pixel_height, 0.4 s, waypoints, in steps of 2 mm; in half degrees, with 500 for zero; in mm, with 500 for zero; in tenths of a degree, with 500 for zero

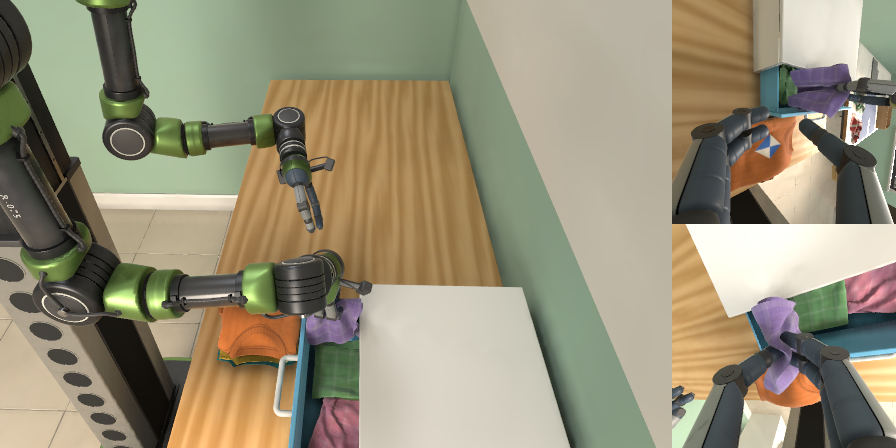R -14 775 618, 12 96 24, -25 26 -93, 0, tips 0 -7 146, 12 4 147, -12 5 147. L -61 749 819, 27 73 -63, -10 -63 -77, 32, tips 0 25 146, 12 -24 147, -12 -24 147. Base. Camera 1765, -1 67 74, 100 1 0

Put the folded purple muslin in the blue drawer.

R335365468542496491500t500525485i500481490m500480489 L311223508500500500501t500500499i500500500m500500500 B500500500
